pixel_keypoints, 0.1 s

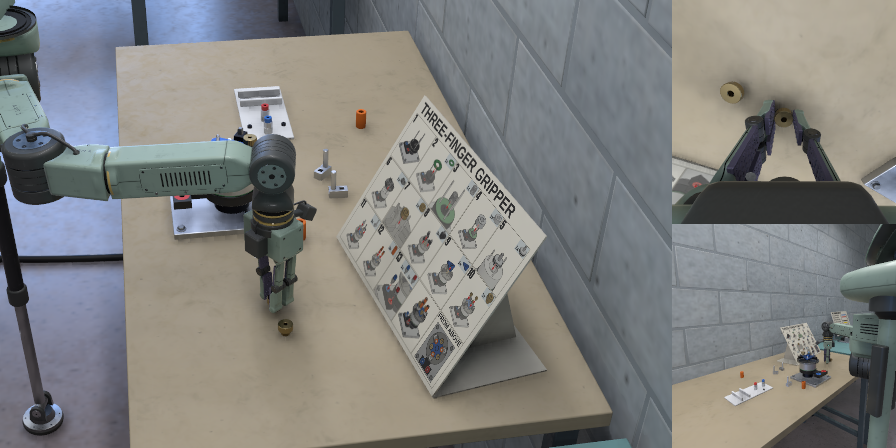R -100 111 1753, -3 82 58, -72 -42 56, 22. Base. Camera 1139, 3 -81 -58

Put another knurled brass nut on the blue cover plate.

R437504497444601499431588495 B500500500
